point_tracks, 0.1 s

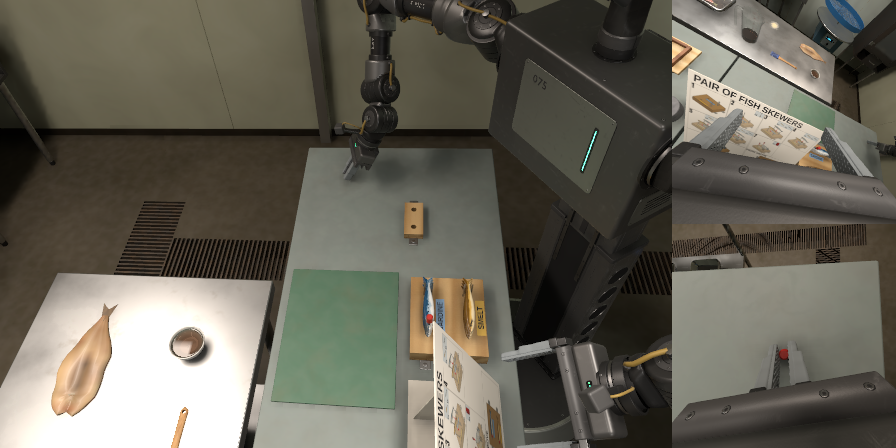R 34 -148 1607, -40 63 67, -13 -76 64, 13. L 250 240 748, -70 34 63, -5 -90 43, 110. Base. Camera 1164, -8 -63 -77
0: (364.6, 142.3, 1.527)
1: (347.5, 176.3, 1.596)
2: (345.9, 168.3, 1.617)
10: (608.8, 387.3, 0.672)
11: (510.4, 352.3, 0.776)
12: (528.8, 452.3, 0.720)
base: (0.000, 0.000, 0.000)

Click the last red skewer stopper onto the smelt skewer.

0: (365.7, 141.6, 1.519)
1: (348.3, 174.4, 1.592)
2: (347.2, 169.6, 1.605)
10: (608.8, 387.5, 0.672)
11: (510.4, 352.4, 0.776)
12: (528.7, 452.4, 0.720)
